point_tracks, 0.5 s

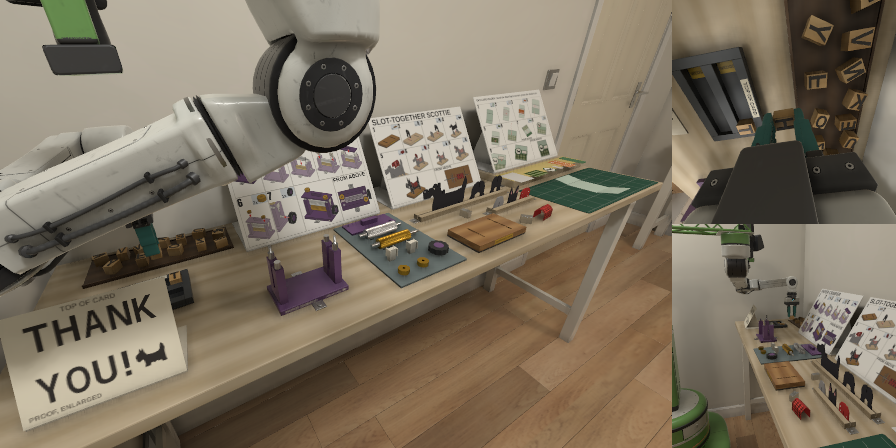R -418 50 678, 3 89 46, -50 -39 78, 29. Base. Camera 414, -4 -89 -46
0: (132.2, 195.8, 0.622)
1: (150.5, 250.0, 0.659)
2: (150.1, 240.4, 0.697)
base: (0.000, 0.000, 0.000)

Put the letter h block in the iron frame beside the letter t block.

0: (134.1, 212.2, 0.569)
1: (154.1, 269.3, 0.608)
2: (154.0, 259.6, 0.640)
